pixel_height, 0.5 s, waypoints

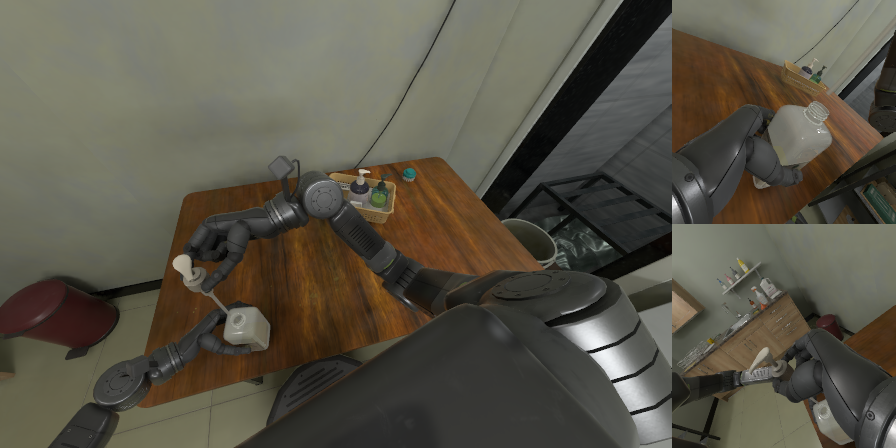R -199 309 147, -39 31 -87, -91 0 41, 13, tips 14 28 124, 15 68 125, 6 45 62, -10 43 55, -22 42 51. L -202 577 142, 91 42 5, 5 1 -100, 69, tips 15 -4 125, 21 -87 125, 4 -88 125, -12 -88 122, -27 -83 109. Base. Head -28 50. Camera 657, 1 78 63, 100 -1 0

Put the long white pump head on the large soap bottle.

R198276348500500500487t502520494i503480494m500499501r500500500l500500500 L248328080500500500491t500493500i500505500m500505500r500508500l500501500 B500501500 E498499
